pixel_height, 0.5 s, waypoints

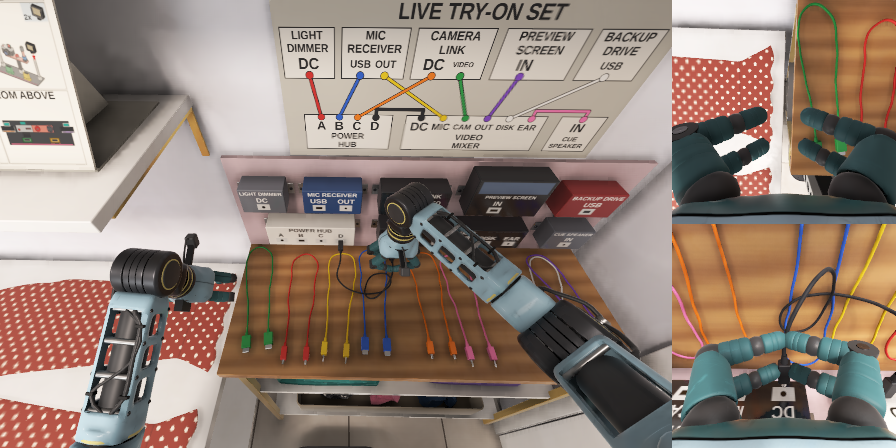R 136 601 391, 0 100 5, -100 0 0, 0, tips 19 -5 108, 19 7 109, -19 11 108, -19 -11 108. L -270 564 305, 0 93 37, 100 0 0, 28, tips 19 22 109, 19 -22 109, -19 -22 109, -19 22 109. Base. Head 0 49. Camera 671, 0 75 66, 100 0 0

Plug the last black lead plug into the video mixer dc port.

R390263069501499501500t500510492i500486487m500486489r500514489 L210289107500500500499t500501501i500500500m500500500r500500500 B500500500
